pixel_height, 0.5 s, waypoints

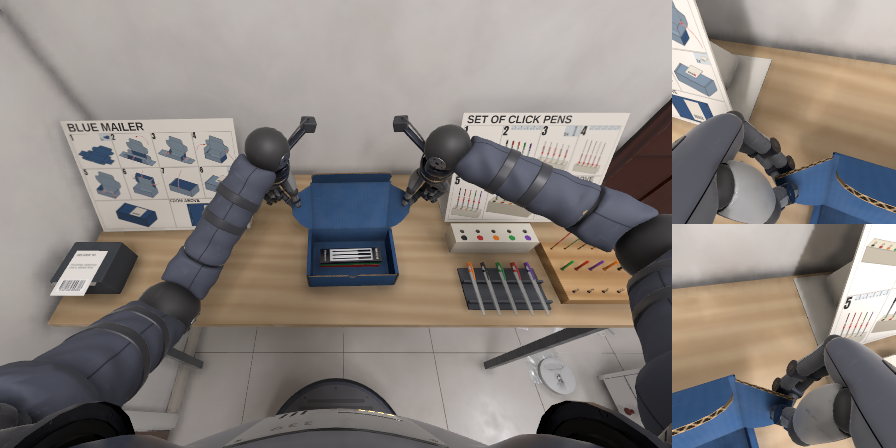R 171 514 440, -37 92 -9, 65 33 69, 0, tips 14 41 123, 24 51 125, 6 54 125, -10 43 56, -22 42 51. L -99 515 436, 38 92 -8, 66 -33 -67, 0, tips 14 -39 123, 22 -49 124, 6 -52 124, -10 -43 56, -22 -42 50. Base. Head 0 54. Camera 671, 0 81 58, 100 0 0

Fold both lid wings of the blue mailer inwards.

R402200160500521490500t505526487i496487494m499485491r500499500l501499500 L300201162501480510500t505476489i498513494m498514492r500501500l501501500 B500500500
